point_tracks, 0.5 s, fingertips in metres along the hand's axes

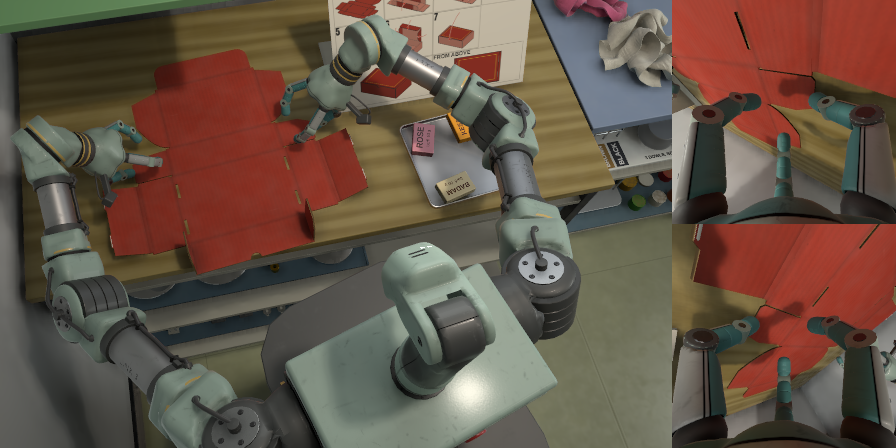R -72 -204 1269, -55 52 65, -74 5 -67, 62, tips 0 -40 146, 33 19 147, -33 19 147. L -385 -131 1223, 38 -2 93, -63 73 27, 61, tips 0 40 146, 32 -19 147, -33 -19 147. Base. Camera 1116, 4 -40 -91
0: (332.3, 83.8, 1.191)
1: (315.1, 124.1, 1.296)
2: (284.1, 121.8, 1.241)
3 thumb: (0.000, -0.040, 0.146)
4 index: (0.033, 0.019, 0.147)
5 middle: (-0.033, 0.019, 0.147)
10: (94.5, 150.9, 1.112)
11: (128.2, 171.8, 1.234)
12: (150.6, 140.7, 1.212)
13 thumb: (0.000, 0.040, 0.146)
14 index: (0.032, -0.019, 0.147)
15 middle: (-0.033, -0.019, 0.147)
base: (0.000, 0.000, 0.000)

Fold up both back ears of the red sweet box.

0: (330.6, 82.3, 1.185)
1: (312.7, 123.1, 1.289)
2: (282.0, 120.6, 1.234)
3 thumb: (0.000, -0.038, 0.147)
10: (98.5, 149.8, 1.114)
11: (133.0, 170.5, 1.235)
12: (154.6, 139.7, 1.213)
13 thumb: (0.000, 0.038, 0.147)
14 index: (0.033, -0.019, 0.147)
